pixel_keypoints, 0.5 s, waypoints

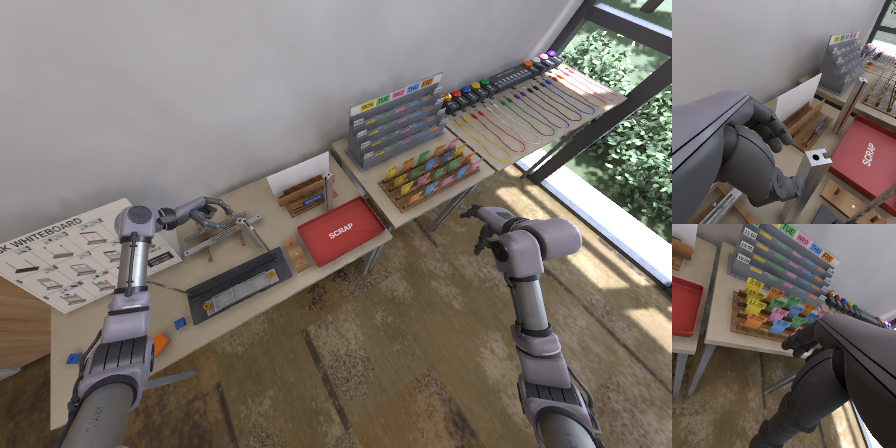R 400 25 659, 0 45 89, 0 -89 45, 96, tips 15 -12 123, 26 105 124, 5 106 125, -16 106 122, -40 102 103. L -365 -19 735, 69 39 61, -10 89 -45, 38, tips 15 -21 125, 23 -74 126, 5 -74 126, -11 -40 66, -27 -38 59. Base. Head 0 63. Camera 885, 0 -45 -89

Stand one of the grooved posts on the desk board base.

R660481500639539500629486500t500500500 L371476557404510549409488547t500500500i500500500m500500500r500500499l500500500 B500500500
